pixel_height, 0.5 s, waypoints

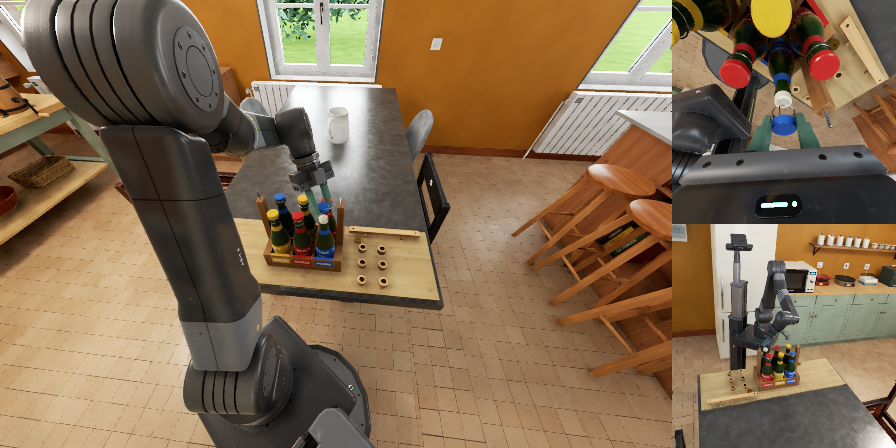R -39 448 468, 27 91 -33, 78 0 63, 34. Base. Head -49 48. Camera 745, 0 74 67, 100 0 0

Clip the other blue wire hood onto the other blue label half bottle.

R321210282500500500488 B500500500 E501500
